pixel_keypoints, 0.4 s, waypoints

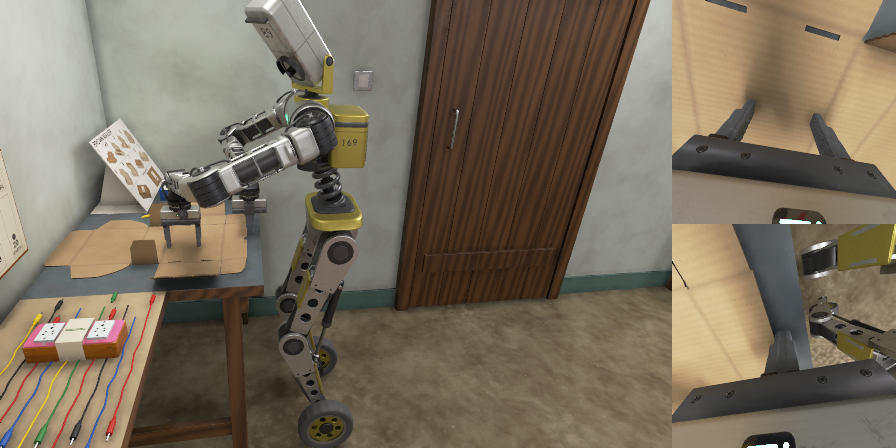R -291 22 1468, -5 91 42, 98 -3 18, 0. L -479 61 1360, -5 91 41, -98 3 -19, 78. Base. Camera 657, 5 -91 -41

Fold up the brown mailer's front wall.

R404439483400489482409490484 L345480502331533501366530503 B500500500
